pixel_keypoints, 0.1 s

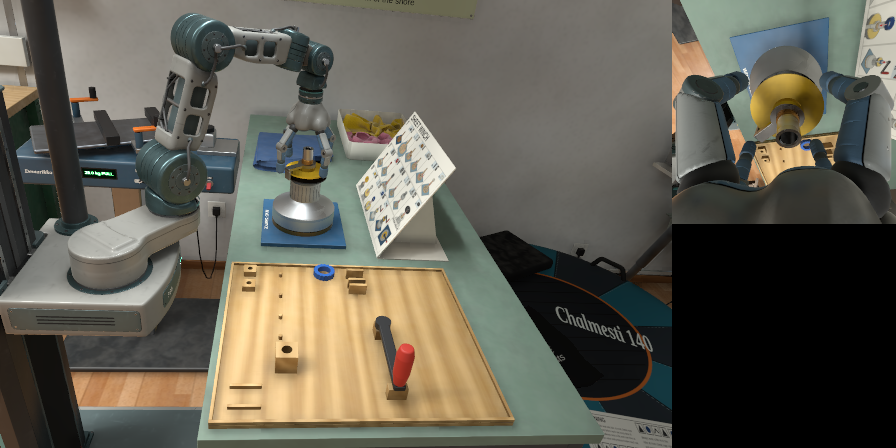R -79 -162 1299, -11 86 50, 65 44 -62, 124, tips 0 -71 157, 71 0 158, 0 71 158, -77 0 158. Base. Camera 1550, 10 -86 -50

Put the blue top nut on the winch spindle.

R473323489454378488486405491t500502500i498500500m500498500r507500500 B500500500
